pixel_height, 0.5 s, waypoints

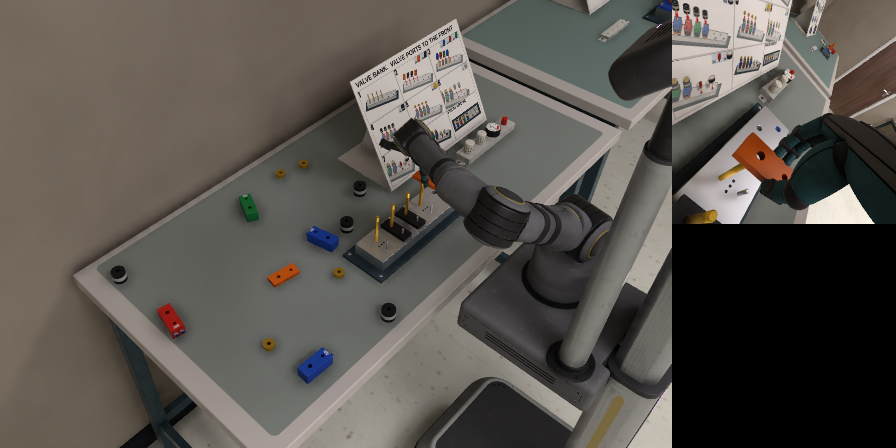R 219 1036 1161, 0 100 0, 69 0 72, 24, tips 13 22 104, 20 59 105, 5 59 105. Base. Camera 1173, 0 71 70, 100 0 0

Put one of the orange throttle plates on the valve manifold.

R429181128503499503486t503525490i498486496m499487496 B500500500
